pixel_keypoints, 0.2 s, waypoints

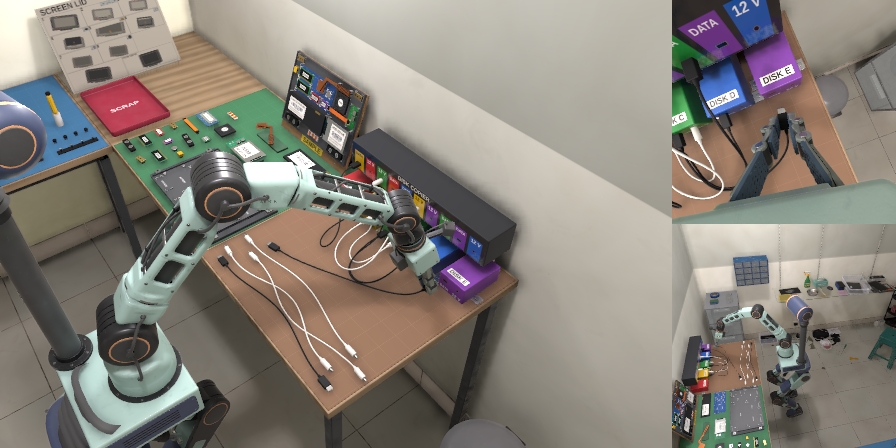R 210 135 1321, 31 56 76, 49 60 -64, 16. Base. Camera 1082, -1 -72 -69

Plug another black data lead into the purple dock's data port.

R585548512591583509597591517 B500500500
